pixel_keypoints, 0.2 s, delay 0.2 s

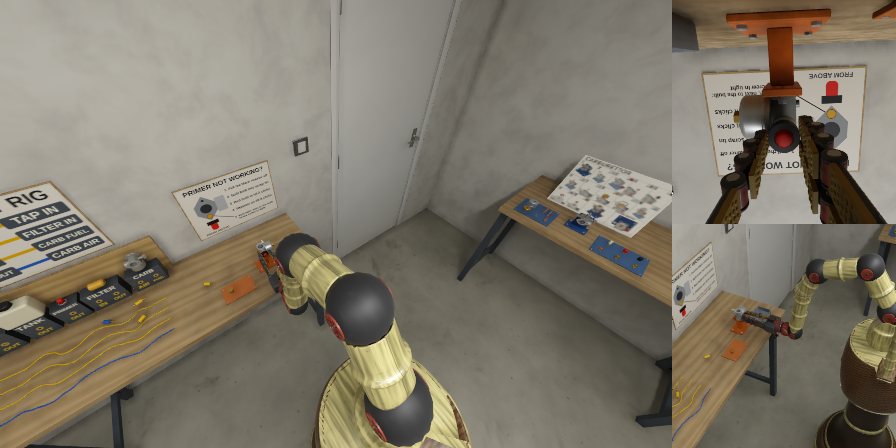R -312 146 1068, -59 -58 56, -81 42 -42, 30. Base. Camera 1841, 0 -70 -71

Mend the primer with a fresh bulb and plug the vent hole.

R441573505433542502425548507 B500500500
